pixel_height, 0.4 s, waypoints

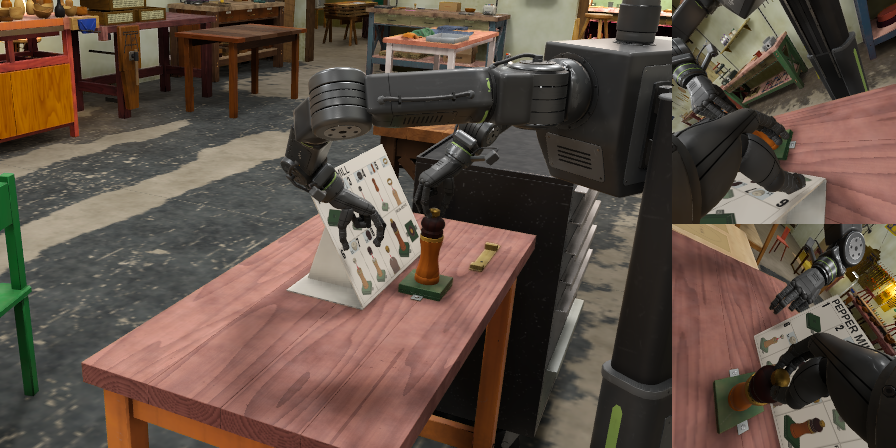R 231 507 1493, 3 100 0, -96 2 -28, 17, tips 11 25 104, 20 54 105, 5 55 104, -8 34 48, -18 34 43. L 72 538 1375, 12 99 -3, -97 11 -21, 50, tips 12 -8 105, 20 -70 105, 5 -71 105, -8 -34 56, -18 -33 51. Base. Camera 690, 1 34 94, 100 -4 0

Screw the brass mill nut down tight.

R432210184500556503501t500499500i500501500m500501500r500500500l501499501 L361242151500500500501t500500500i500501500m500500500r500500500l500500500 B500500500
